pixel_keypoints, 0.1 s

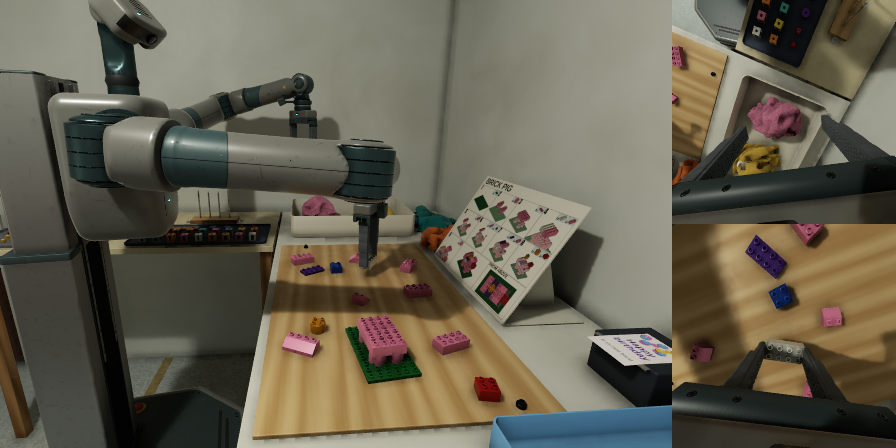R 90 95 1006, -1 96 28, 41 -25 88, 62. L -128 -270 1411, -1 96 27, -59 -23 77, 128. Base. Camera 429, 2 -96 -28

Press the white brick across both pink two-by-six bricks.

R535485423526558432540546419 L466348499
